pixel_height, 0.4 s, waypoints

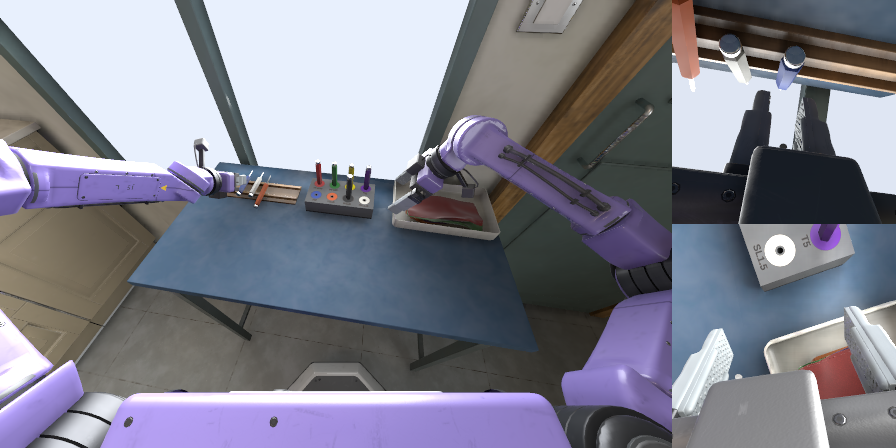R 163 409 420, -44 87 23, 32 -9 94, 93. L -302 458 532, 13 62 78, -99 0 17, 23. Base. Head 0 52. Camera 518, 0 79 62, 100 0 0

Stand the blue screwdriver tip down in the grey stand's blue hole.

R398192109 L242184026500499500500 B500500500 E499501
